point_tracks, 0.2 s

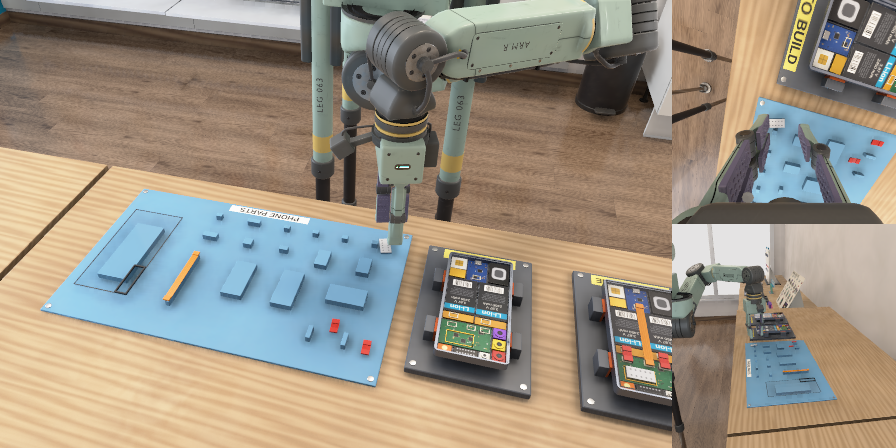R 80 -3 777, 1 76 65, 2 65 -76, 37. Camera 1433, 0 -75 -66
0: (398.0, 146.8, 0.699)
1: (390.8, 207.7, 0.799)
2: (394.7, 234.3, 0.756)

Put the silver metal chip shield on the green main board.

0: (392.0, 152.8, 0.718)
1: (384.5, 210.9, 0.818)
2: (388.1, 237.3, 0.776)
